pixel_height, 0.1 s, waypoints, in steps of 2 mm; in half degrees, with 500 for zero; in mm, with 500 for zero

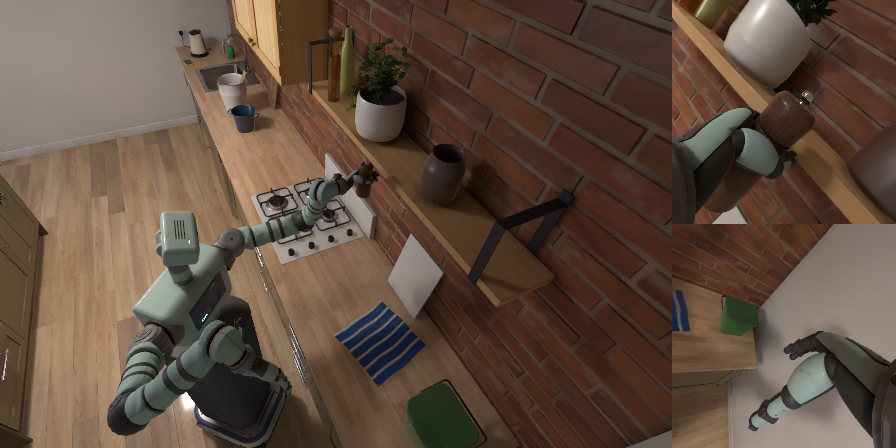R -133 945 339, 0 100 0, 94 0 -34, 81, tips 13 -10 103, 18 89 104, 3 90 105. L 171 832 1006, 98 1 -19, -19 0 -98, 6, tips 14 -33 101, 17 -57 104, 4 -47 100. Camera 1590, 2 73 68, 100 -3 0

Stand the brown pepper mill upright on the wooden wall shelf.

R269380322500500500500 L376161415500499499494t502488495i501506499m500500500
